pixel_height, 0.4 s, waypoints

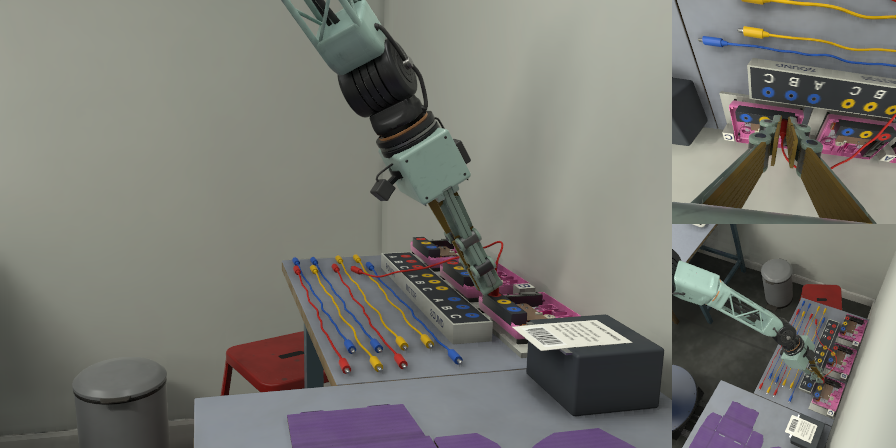R 223 305 1023, 49 87 9, -19 1 98, 10. Base. Camera 385, 0 21 98, 100 0 0

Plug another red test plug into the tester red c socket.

R483273083501500499510 B500500500
